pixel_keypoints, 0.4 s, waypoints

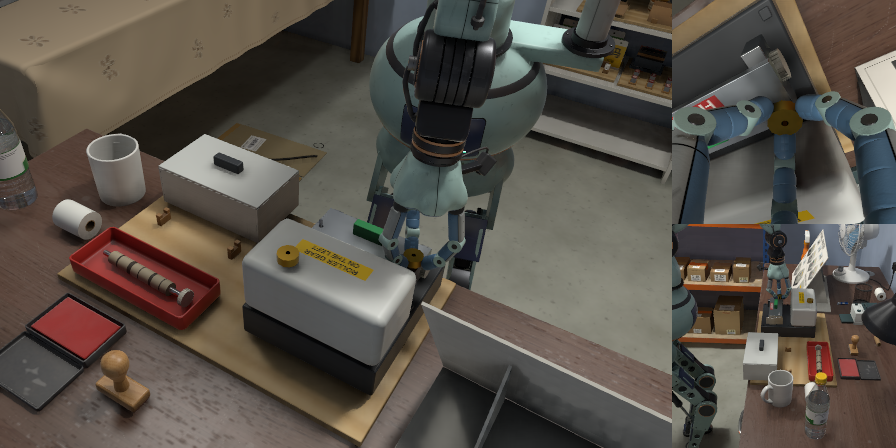R 101 39 775, -9 80 59, 5 60 -80, 21, tips 0 -18 146, 16 9 146, -16 10 147. Base. Camera 648, 5 -76 -65

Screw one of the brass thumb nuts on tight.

R594426499584539487570549511t500513494i483493491m515488490 B500499500
